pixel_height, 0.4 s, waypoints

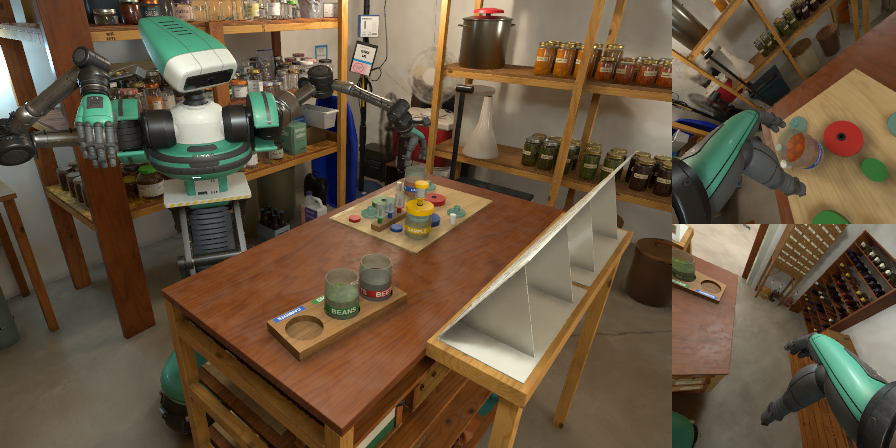R -527 327 1013, 0 100 0, 32 0 -95, 96, tips 15 -12 123, 21 106 124, 4 106 125, -13 107 122, -28 104 102. L 292 525 1578, 0 100 0, -66 0 -75, 92, tips 15 7 124, 24 -101 125, 7 -100 125, -10 -40 66, -21 -39 60. Base. Camera 686, 0 45 89, 100 0 0

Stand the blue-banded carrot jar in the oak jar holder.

R111154359 L415160146500493500500t500501500i500500500m500500500r500500499l500500499 B500500500
